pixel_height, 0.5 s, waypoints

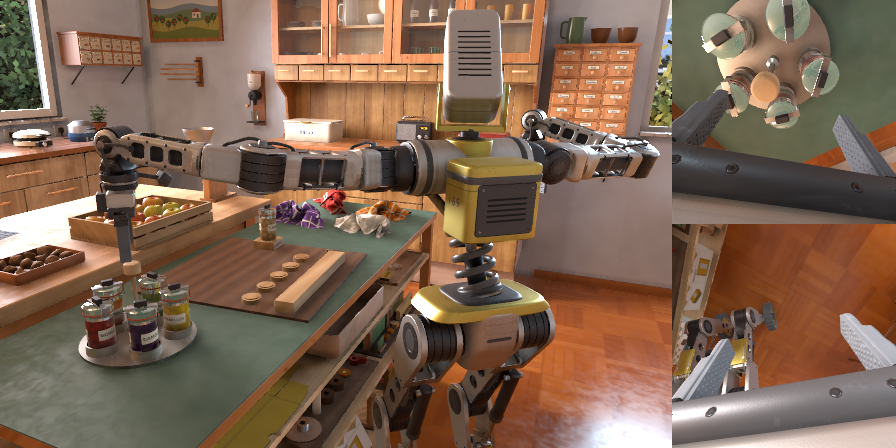R 577 327 1516, 0 100 0, 96 0 28, 110. L -419 333 979, -1 100 0, 33 0 -94, 109. Base. Camera 555, 0 28 96, 100 -1 0

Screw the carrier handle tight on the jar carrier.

R525189228 L121242241500457500501 B500500500
